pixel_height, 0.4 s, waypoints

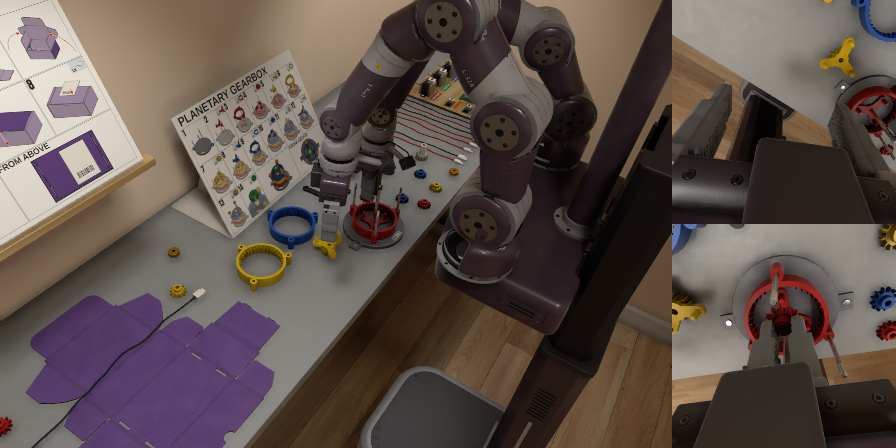R 142 849 1048, 0 100 0, 55 0 83, 15. L 50 750 842, 0 100 1, 15 0 99, 94. Base. Camera 948, 5 67 74, 100 -7 0

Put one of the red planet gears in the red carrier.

R367200071500501500494 L332216197500500500500 B500500500
